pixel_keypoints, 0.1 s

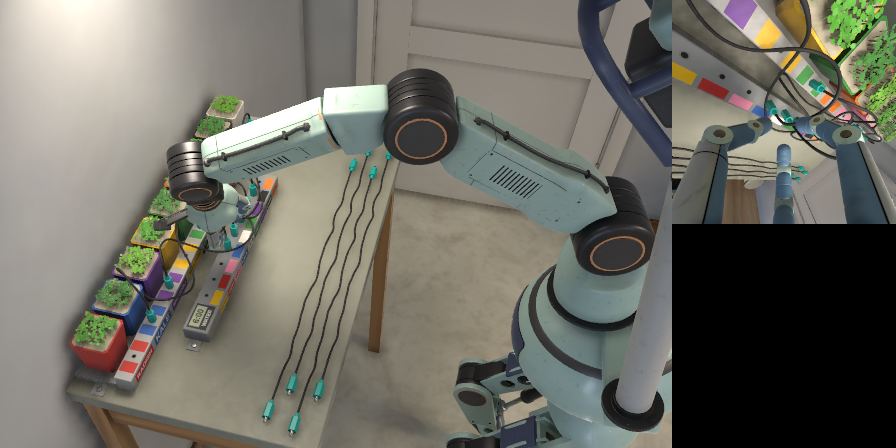R -209 -1 1280, 2 31 95, 5 -95 30, 32, tips 0 -24 147, 21 12 147, -21 12 147. Base. Camera 1909, 0 -67 -74

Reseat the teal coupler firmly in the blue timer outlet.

R375469504386522504389481504t500500500i501500500m499500500 B500500500
